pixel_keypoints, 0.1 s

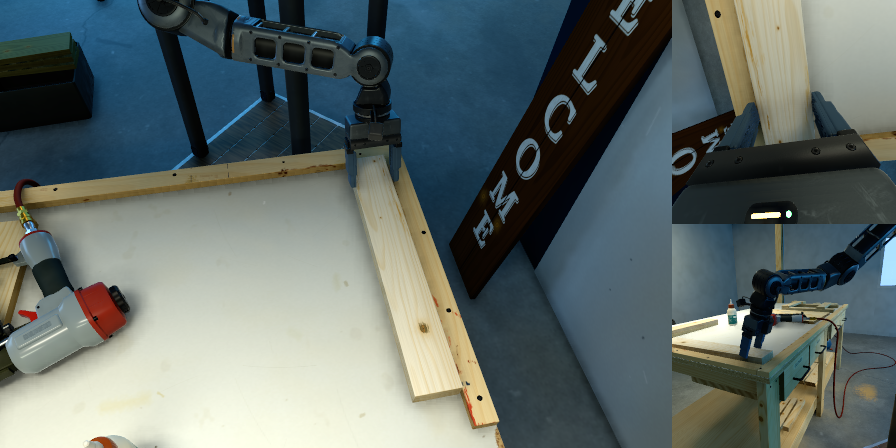R 73 -94 987, 6 83 55, -98 15 -13, 74. Camera 769, 0 -61 -79

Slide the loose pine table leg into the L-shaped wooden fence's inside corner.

R536341503558422502518431504
